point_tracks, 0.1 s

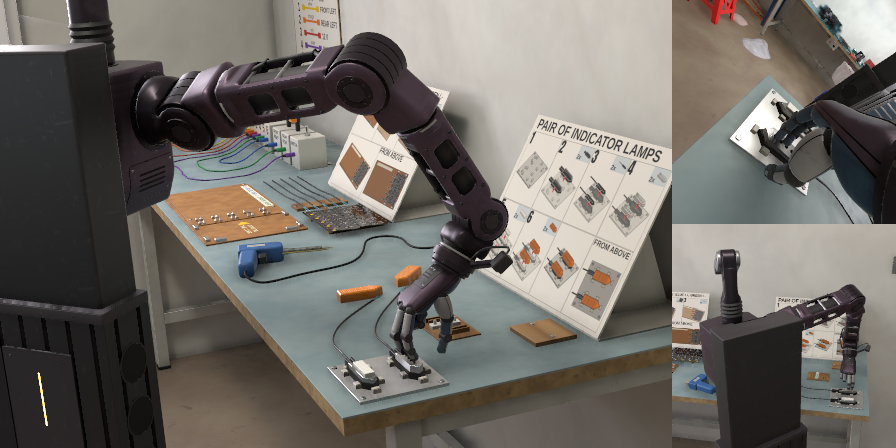R 128 176 1512, 7 96 26, -94 15 -31, 32, tips 12 17 104, 20 61 105, 6 62 105, -8 34 56, -18 33 50. Base. Camera 615, -7 -96 -26
0: (421.3, 266.7, 1.480)
1: (442.3, 344.3, 1.520)
2: (408.6, 351.3, 1.504)
3: (0.012, 0.017, 0.104)
4: (0.020, 0.061, 0.105)
5: (0.006, 0.062, 0.105)
6: (-0.008, 0.034, 0.056)
7: (-0.018, 0.033, 0.050)
base: (0.000, 0.000, 0.000)

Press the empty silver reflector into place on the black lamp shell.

0: (421.0, 259.1, 1.477)
1: (442.1, 337.1, 1.517)
2: (408.3, 344.0, 1.501)
7: (-0.017, 0.033, 0.050)
